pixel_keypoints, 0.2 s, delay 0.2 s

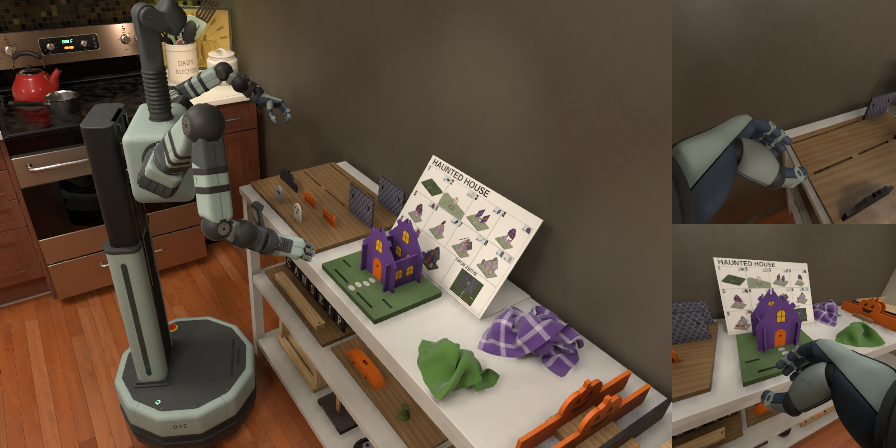R -97 66 1385, 15 23 96, 97 15 -18, 34, tips 13 16 104, 18 62 105, 4 63 105, -10 64 103. L -203 -388 1960, 36 93 -11, -84 27 -46, 35, tips 13 -16 105, 18 -63 105, 3 -63 106, -10 -63 103. Base. Camera 943, 3 -84 -54

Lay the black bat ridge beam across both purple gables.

R470491575463504567484506572t499501500i500500500m500501500r500501500 L434301500437346499452342502t500500500i500500500m500500500r500500500 B500500500
